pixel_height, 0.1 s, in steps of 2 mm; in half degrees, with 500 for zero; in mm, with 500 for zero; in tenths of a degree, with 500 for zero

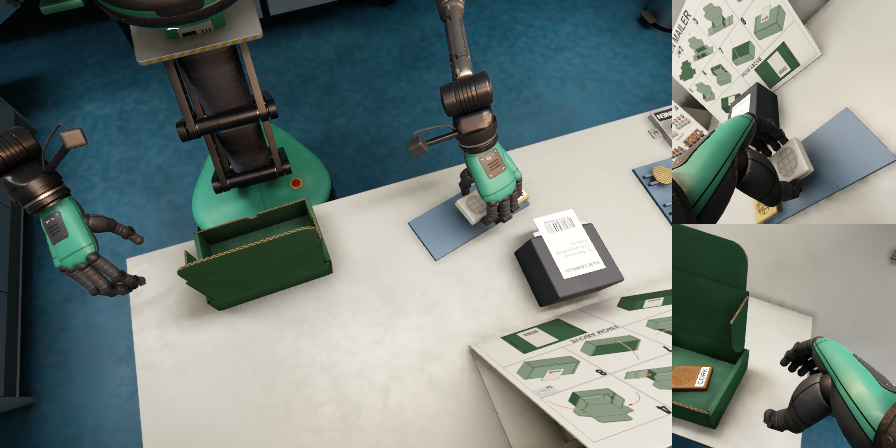R -337 590 200, 42 91 -2, 24 -13 -96, 63, tips 15 8 124, 21 86 125, 4 85 126, -13 86 121, -28 89 109. L 247 656 326, 11 99 6, -51 1 86, 49, tips 15 -16 124, 21 -79 125, 4 -80 126, -13 -77 121, -27 -76 109. Base. Camera 1565, -2 92 40, 100 2 0

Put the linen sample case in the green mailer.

R134259487500500500499t500500501i500500500m500500500r500500500l500499500 L476202455500500500485t500487498i500509499m500504499r500500500l500500500
